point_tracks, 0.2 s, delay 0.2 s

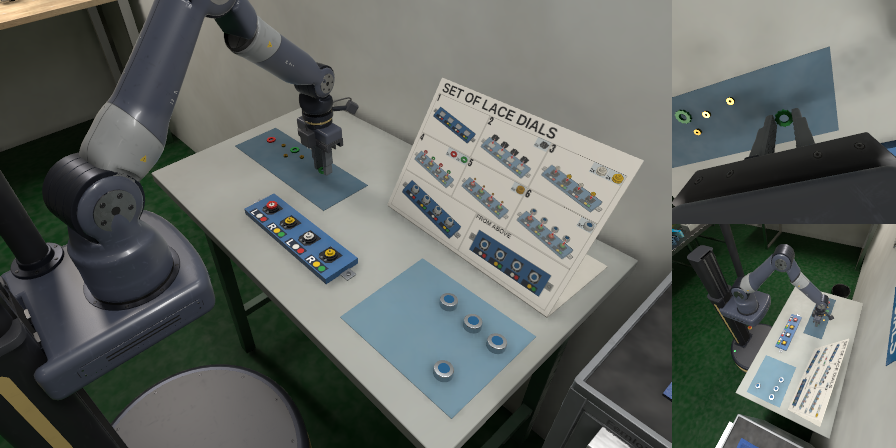R -31 -139 1173, 7 75 66, 65 47 -60, 25. Base. Camera 710, -6 -75 -65
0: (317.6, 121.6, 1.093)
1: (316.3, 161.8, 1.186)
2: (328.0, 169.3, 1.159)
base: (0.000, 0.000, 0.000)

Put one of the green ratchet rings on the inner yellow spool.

0: (299.8, 131.8, 1.023)
1: (300.4, 174.1, 1.115)
2: (311.3, 181.5, 1.091)
